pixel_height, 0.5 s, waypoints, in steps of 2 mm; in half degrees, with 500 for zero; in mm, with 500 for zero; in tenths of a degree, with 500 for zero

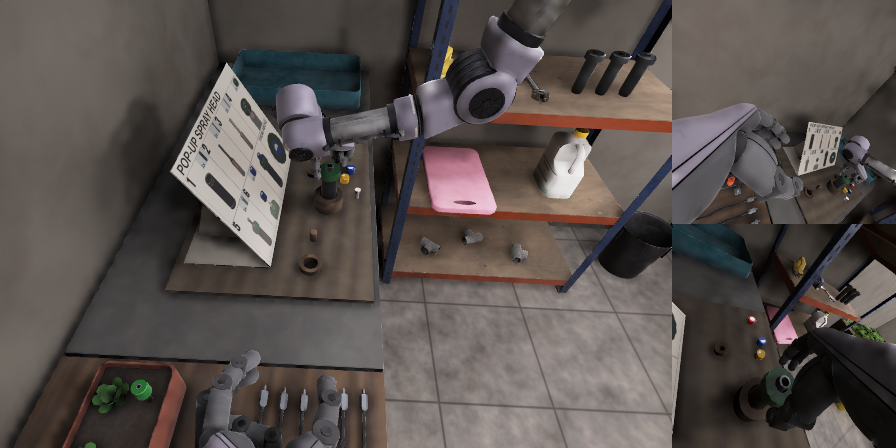R 7 575 725, 0 100 -1, 71 1 71, 61, tips 12 8 124, 24 84 125, 5 85 125, -12 41 59, -27 39 54. L -29 333 128, 19 42 89, 98 0 -21, 52, tips 15 -14 125, 23 -80 126, 5 -81 125, -11 -40 66, -27 -37 60. Base. Camera 1563, 3 73 68, 100 -4 0

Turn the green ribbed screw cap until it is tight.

R327156512500383501500t503500501i500500500m500501500r500499506l500499505 L285380615499500500501t500501500i500500500m500500500r500500500l500500500 B500500500
